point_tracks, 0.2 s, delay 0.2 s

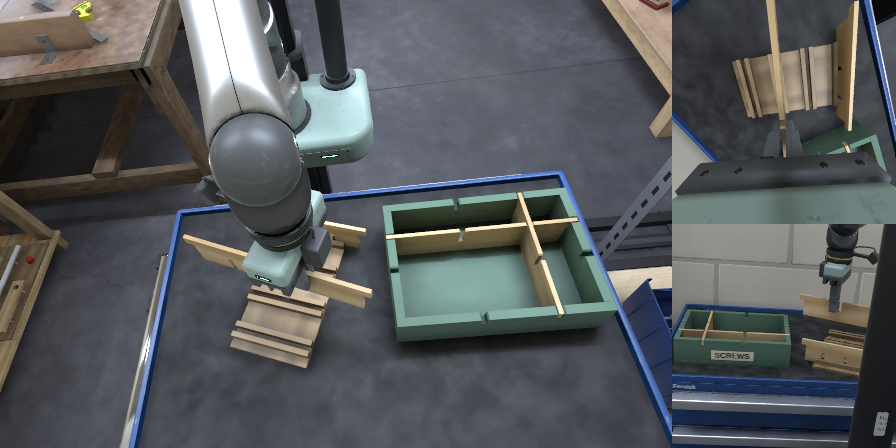R -42 68 538, 11 55 83, 35 -80 48, 5. Camera 596, -12 -54 -83
0: (282.3, 225.6, 0.438)
1: (298.6, 284.4, 0.532)
2: (306.2, 267.6, 0.544)

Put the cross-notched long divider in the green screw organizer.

0: (318.5, 213.0, 0.428)
1: (326.2, 270.9, 0.525)
2: (338.5, 261.3, 0.530)
